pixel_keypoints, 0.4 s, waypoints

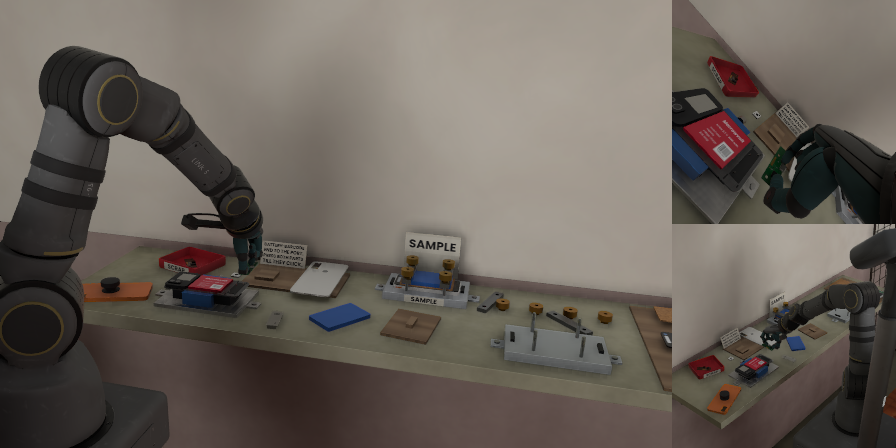R -156 83 1173, -1 93 38, 22 -36 91, 10, tips 14 23 91, 15 53 92, 6 37 53. Base. Camera 512, 2 -95 -30

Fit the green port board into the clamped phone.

R404492518401587515404581508t500503498i500495498m500500500 B500500500
